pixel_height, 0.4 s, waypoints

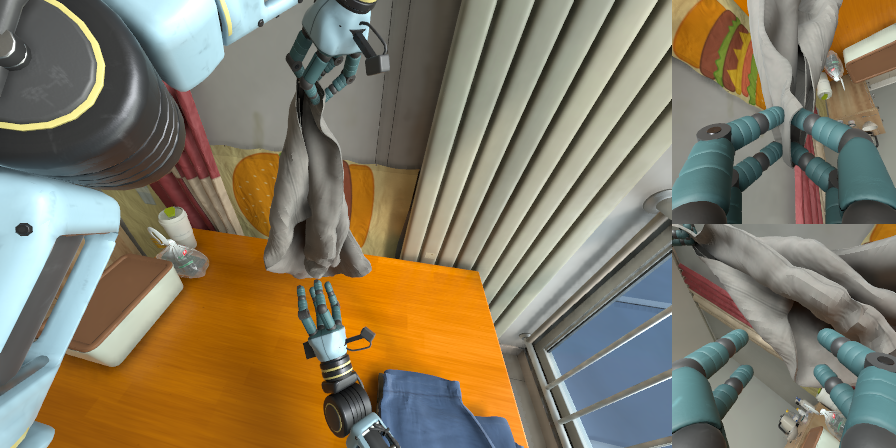R -43 451 317, -29 -48 83, 24 81 54, 58, tips 19 -38 131, 19 37 131, -19 36 131, -19 -37 131. L -34 92 451, -38 81 45, -77 0 -64, 0, tips 18 10 129, 19 -6 128, -19 -8 129, -19 8 129. Base. Head 8 40. Camera 748, 0 64 76, 100 0 0

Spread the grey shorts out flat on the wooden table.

R312285298501497518498t500502500i500501500m500500500r500502499 L314086656500500500499t501482491i500524485m500526484r500472482 B500500500
